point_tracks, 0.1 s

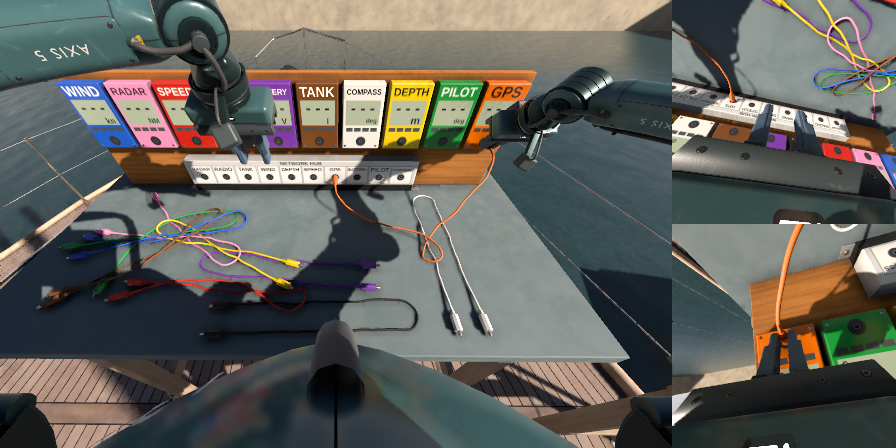R 367 -193 581, 0 1 100, -100 0 0, 12. L -146 -122 438, 0 40 92, -100 0 0, 31. Base. Head 0 46. Camera 440, 0 -70 -72
0: (528.6, 120.5, 0.461)
1: (495.6, 142.2, 0.581)
2: (482.2, 142.2, 0.581)
10: (226.3, 96.3, 0.328)
11: (239.5, 155.0, 0.438)
12: (267.8, 154.9, 0.438)
base: (0.000, 0.000, 0.000)
head: (0.000, 0.801)

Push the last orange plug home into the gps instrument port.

0: (525.3, 118.6, 0.469)
1: (490.7, 139.0, 0.589)
2: (482.4, 139.0, 0.589)
10: (227.2, 96.7, 0.331)
11: (240.1, 155.1, 0.441)
12: (268.2, 155.0, 0.441)
